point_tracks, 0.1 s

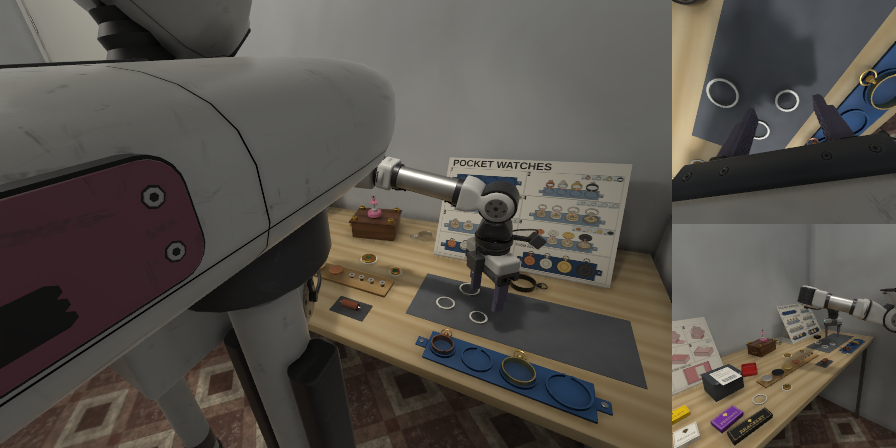R 332 156 681, 11 89 44, 18 42 -89, 69. Base. Camera 548, -11 -89 -45
0: (491.2, 247.4, 0.628)
1: (473.5, 281.9, 0.720)
2: (498.1, 307.0, 0.642)
base: (0.000, 0.000, 0.000)

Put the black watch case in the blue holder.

0: (510.5, 235.4, 0.661)
1: (492.2, 269.3, 0.755)
2: (515.3, 292.4, 0.676)
